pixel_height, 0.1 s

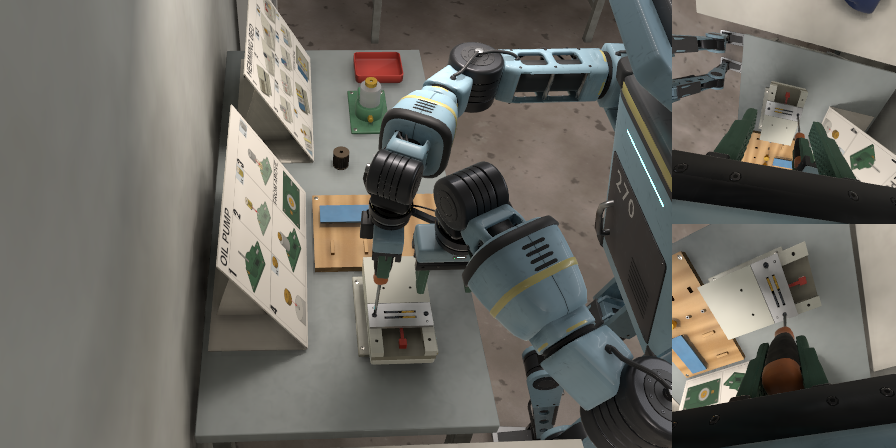R 110 966 769, 0 100 0, -8 0 -100, 29. L 185 846 637, 0 100 9, -100 0 -5, 60. Base. Camera 1193, 2 75 66, 100 -3 0

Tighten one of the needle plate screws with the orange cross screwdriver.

R382261227500442500471 L444283347 B500500500
